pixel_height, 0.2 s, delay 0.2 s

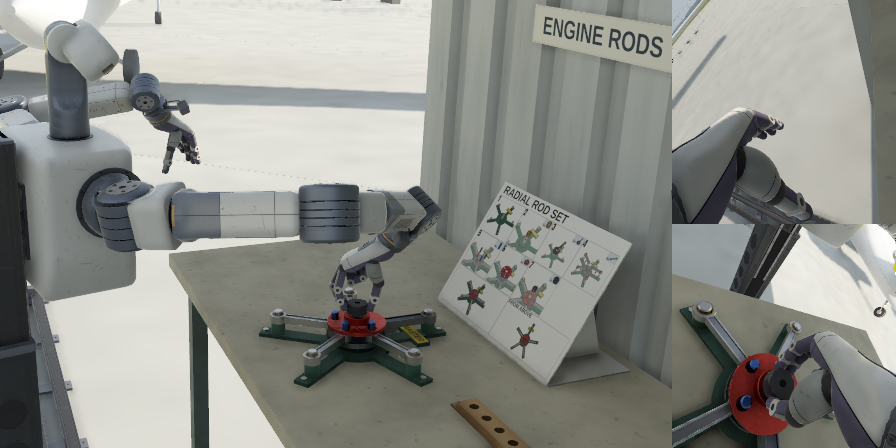R 65 705 1613, 0 100 -1, -98 0 17, 34, tips 16 22 124, 25 70 125, 7 71 125, -10 43 56, -22 42 51. L -372 594 2203, 0 100 0, -52 0 -86, 96, tips 15 12 123, 21 -106 124, 4 -106 125, -13 -107 122, -28 -104 102. Base. Camera 796, 1 32 95, 100 -3 0

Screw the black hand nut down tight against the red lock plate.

R356302091501587500499t501499500i500502500m500501500r500500500l500500500 L180163202 B500500500
